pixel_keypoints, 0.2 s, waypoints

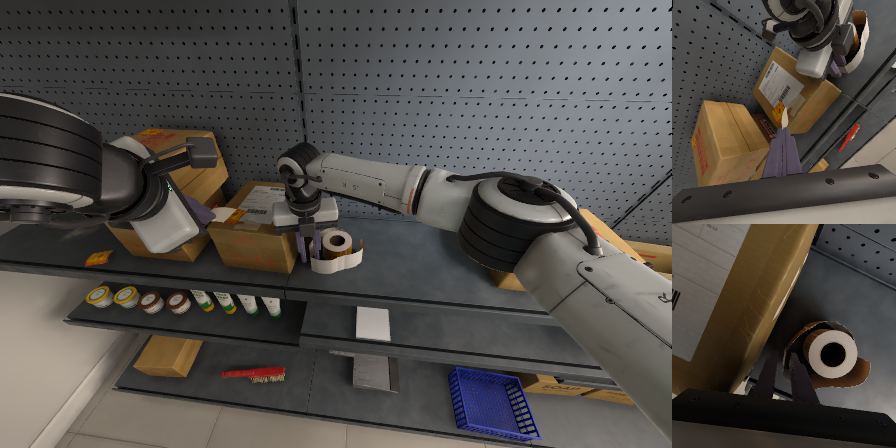R -66 79 568, -2 70 72, 99 -11 13, 21. L -235 -16 403, -13 11 98, 56 83 -1, 0. Base. Head 5 41. Camera 1370, 0 -75 -66

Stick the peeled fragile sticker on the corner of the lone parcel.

R470480459465535466481532466 L335444558372475540367462540 B500500500 E500500
